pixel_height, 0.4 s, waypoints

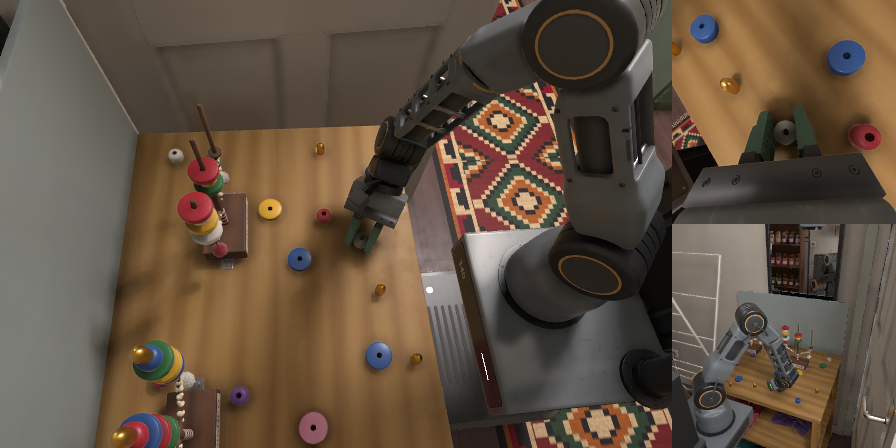R 86 691 309, -29 70 -65, -91 1 42, 26. Base. Camera 716, 5 90 44, 100 -6 0

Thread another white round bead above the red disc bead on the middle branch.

R360236035500500500474
